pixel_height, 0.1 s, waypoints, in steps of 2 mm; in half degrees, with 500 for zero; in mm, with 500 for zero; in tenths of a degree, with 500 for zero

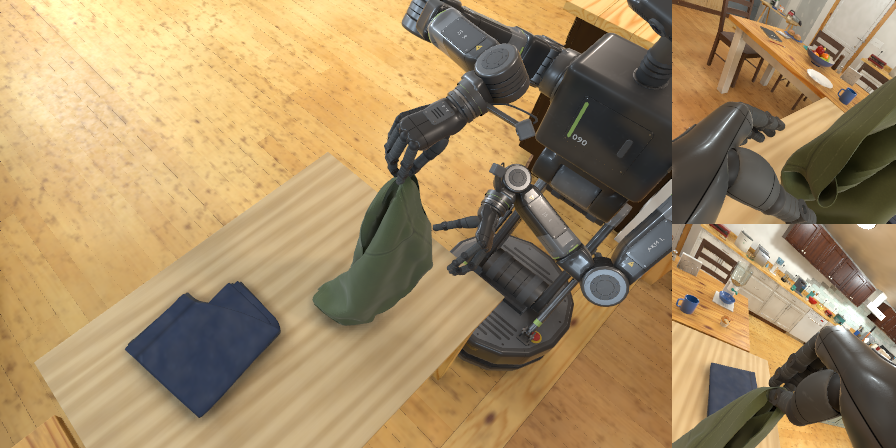R 109 655 513, -37 91 -19, -81 -42 -41, 0, tips 16 37 124, 22 51 126, 4 47 126, -12 47 122, -27 49 110. L 248 974 550, -89 42 -18, -20 0 98, 95, tips 15 8 124, 21 -102 126, 4 -102 125, -12 -102 122, -28 -101 104. Base. Camera 1965, 0 85 53, 100 1 0

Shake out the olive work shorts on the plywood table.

R401173655500500501500t505541476i496474486m501487492r500500500l500500500 L432243494500499500499t500500501i500500500m500500500r500500500l500500500
